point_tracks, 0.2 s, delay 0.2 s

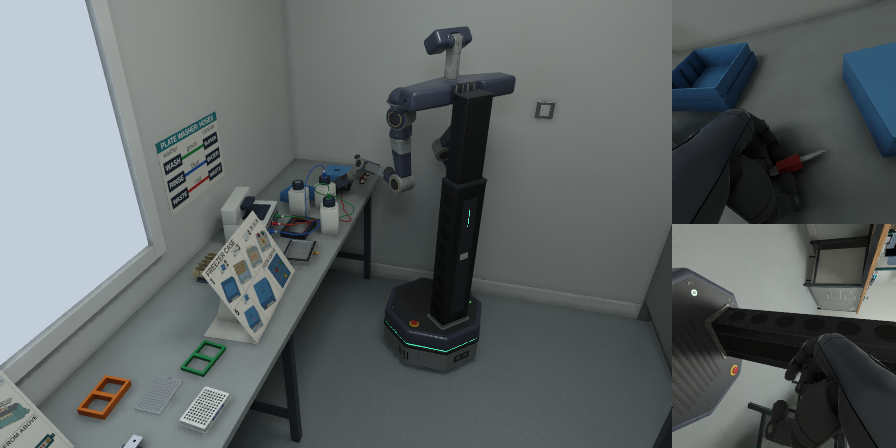R 605 1 2555, -61 79 8, 51 47 -72, 13, tips 17 27 106, 17 67 108, 6 43 74, -10 41 66, -22 39 60. L 29 -177 2556, 2 62 78, 100 -2 -1, 7, tips 18 -30 106, 18 -60 108, 6 -44 74, -10 -40 66, -21 -39 60. Base. Camera 1906, -2 -87 -49
0: (461.4, 205.6, 2.546)
1: (445.2, 221.7, 2.567)
2: (449.4, 224.6, 2.543)
3: (0.017, 0.027, 0.106)
4: (0.017, 0.067, 0.108)
5: (0.006, 0.043, 0.074)
6: (-0.010, 0.041, 0.066)
7: (-0.022, 0.039, 0.060)
10: (340.1, 174.5, 2.463)
11: (342.8, 190.1, 2.556)
12: (337.9, 190.2, 2.557)
13: (0.018, -0.030, 0.106)
14: (0.018, -0.060, 0.108)
15: (0.006, -0.044, 0.074)
16: (-0.010, -0.040, 0.066)
17: (-0.021, -0.039, 0.060)
base: (0.000, 0.000, 0.000)

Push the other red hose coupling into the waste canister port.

0: (461.3, 205.6, 2.546)
1: (445.1, 221.7, 2.567)
2: (449.3, 224.6, 2.543)
4: (0.017, 0.068, 0.108)
5: (0.006, 0.044, 0.075)
7: (-0.021, 0.040, 0.059)
10: (340.2, 174.8, 2.463)
11: (342.3, 190.4, 2.557)
12: (338.6, 190.5, 2.557)
13: (0.019, -0.048, 0.098)
14: (0.022, -0.044, 0.098)
15: (0.006, -0.044, 0.071)
16: (-0.010, -0.040, 0.063)
17: (-0.020, -0.039, 0.057)
